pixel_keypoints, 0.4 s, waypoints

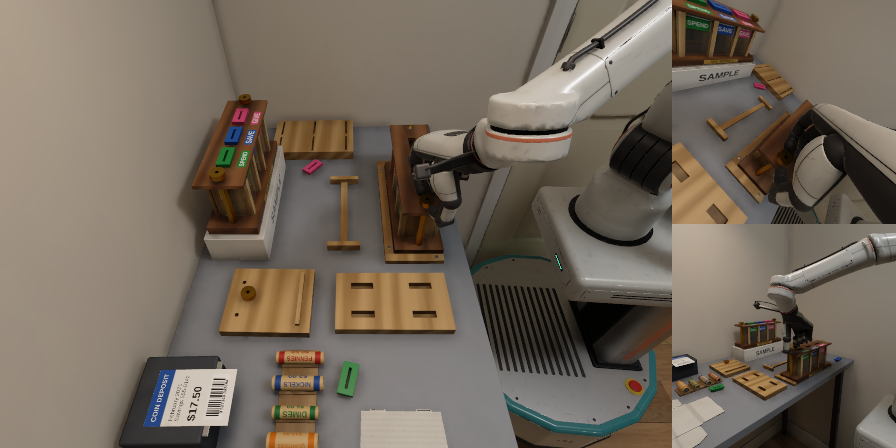R 170 -36 691, 3 65 76, -24 -73 64, 20, tips 24 37 155, 24 96 156, 8 61 105, -14 57 94, -30 56 85. Base. Camera 620, -3 -68 -73

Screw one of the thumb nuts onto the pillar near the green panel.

R602390503597473511580463491t500500500i500500500m500500500r500500499l500500500
